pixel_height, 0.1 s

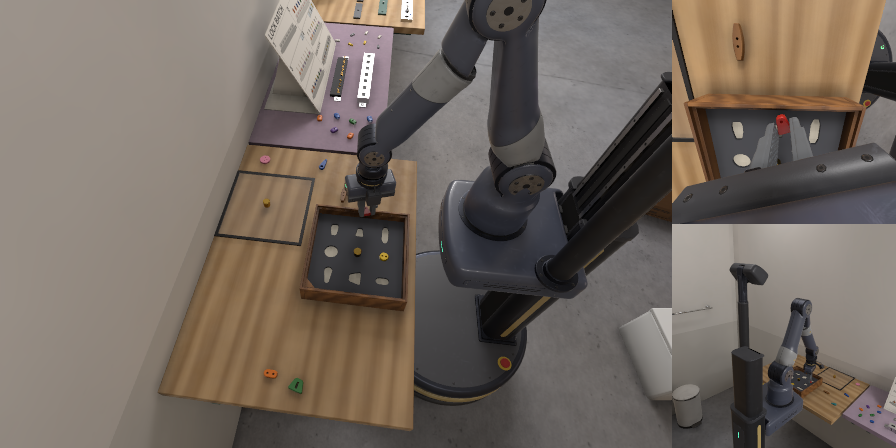R 84 786 578, 0 100 0, 98 0 19, 18. Base. Camera 871, 1 83 56, 100 -1 0

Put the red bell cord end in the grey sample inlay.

R361219080500528500494 B500500500
